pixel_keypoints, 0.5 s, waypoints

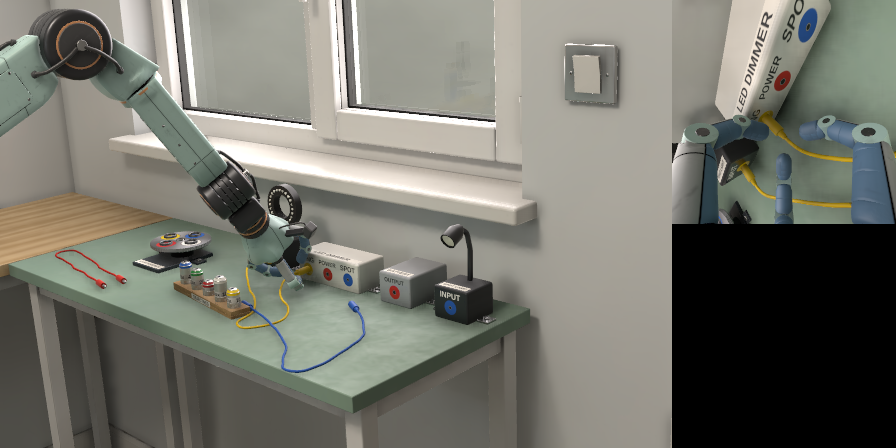R -77 89 1810, 42 58 70, -57 77 -29, 37, tips 0 -26 133, 23 13 132, -23 13 132. Base. Camera 601, -6 -96 -27

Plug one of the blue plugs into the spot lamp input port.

R458520450483548463470593457t500500500i501500500m500500500 B500500500
